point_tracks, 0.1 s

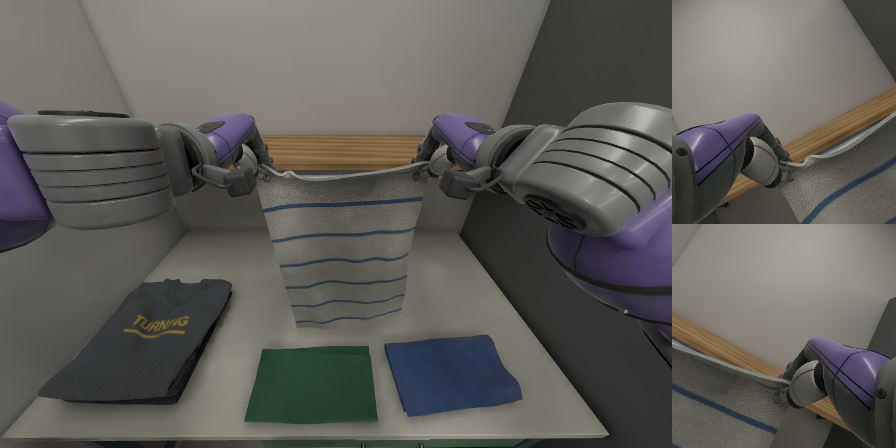R 138 -90 370, -16 24 96, 0 -97 25, 0, tips 16 39 125, 22 51 126, 5 48 126, -13 47 121. L -117 -90 370, 16 25 95, 0 97 -26, 0, tips 15 -37 125, 21 -52 126, 3 -48 125, -12 -47 122. Base. Head 0 34. Camera 1452, 0 -83 -56
0: (472.5, 117.9, 0.255)
1: (419.0, 173.8, 0.367)
2: (417.9, 162.8, 0.372)
3: (0.016, 0.039, 0.125)
4: (0.022, 0.051, 0.126)
5: (0.005, 0.048, 0.126)
6: (-0.013, 0.047, 0.121)
10: (216.2, 117.0, 0.255)
11: (263.9, 173.8, 0.367)
12: (265.0, 162.8, 0.373)
13: (0.015, -0.037, 0.125)
14: (0.021, -0.052, 0.126)
15: (0.003, -0.048, 0.125)
16: (-0.012, -0.047, 0.122)
base: (0.000, 0.000, 0.000)
head: (-0.001, 0.599)

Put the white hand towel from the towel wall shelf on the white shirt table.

0: (468.4, 134.5, 0.264)
1: (417.6, 185.1, 0.376)
2: (416.5, 174.3, 0.381)
3: (0.019, 0.074, 0.109)
4: (0.018, 0.030, 0.116)
5: (0.004, 0.039, 0.121)
6: (-0.013, 0.048, 0.122)
10: (221.0, 135.2, 0.265)
11: (265.7, 185.6, 0.377)
12: (266.7, 174.8, 0.382)
13: (0.019, -0.070, 0.110)
14: (0.019, -0.029, 0.115)
15: (0.005, -0.040, 0.120)
16: (-0.013, -0.047, 0.122)
head: (-0.003, 0.598)
